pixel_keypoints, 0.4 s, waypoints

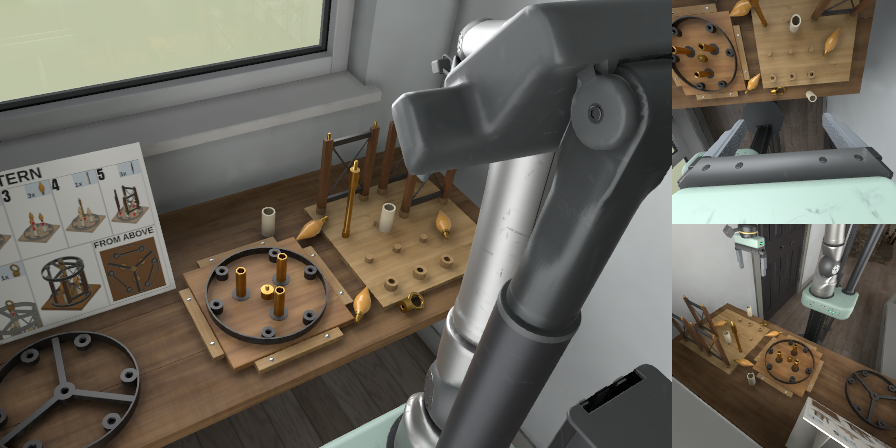R 200 -104 1062, -10 74 67, 85 -28 44, 110. Camera 1719, 10 -74 -67

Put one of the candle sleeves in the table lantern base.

R631335512598430523631414500
